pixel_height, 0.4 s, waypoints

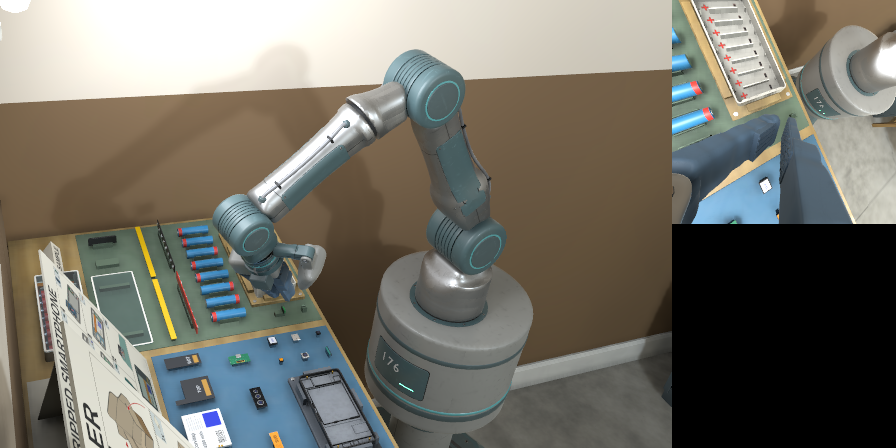R 17 892 1103, 32 85 43, 93 -20 -31, 8. Base. Camera 958, 7 55 83, 99 -13 0

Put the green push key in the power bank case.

R280292062496434506501 B500500500
